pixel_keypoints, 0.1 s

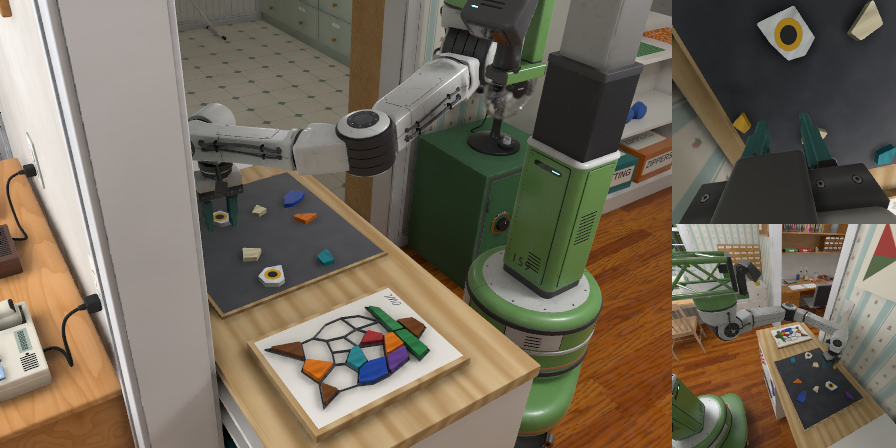R -247 -5 1352, -2 83 55, 90 -23 38, 41. Base. Camera 818, 3 -84 -55

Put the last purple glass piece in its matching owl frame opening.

R365403534356480532383472532
